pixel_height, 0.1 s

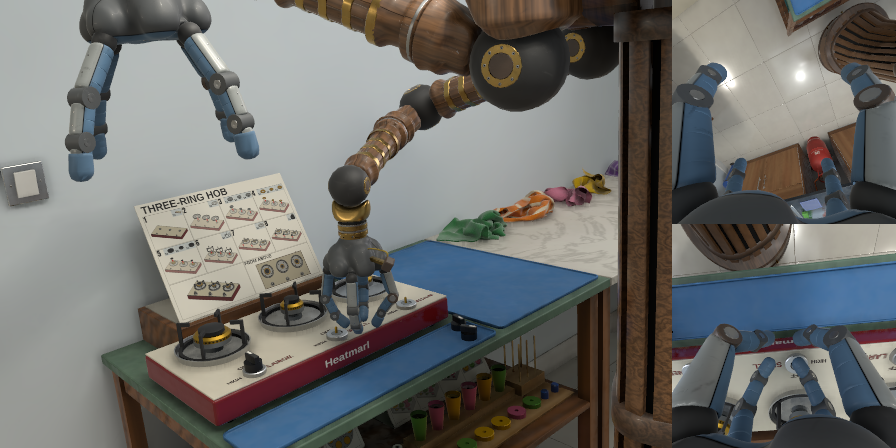R -2 543 1292, -1 100 0, -98 -1 19, 44, tips 0 -32 178, 31 0 179, 0 31 179, -32 0 179. L -191 81 717, 0 100 0, 51 0 86, 195, tips 0 110 179, 110 0 179, 0 -110 179, -110 0 179. Base. Camera 661, -2 25 97, 100 10 0

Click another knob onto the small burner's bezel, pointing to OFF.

R382316109500502499501t500500500i500500500m500500500r501500499 L164143580500500500500 B500500500
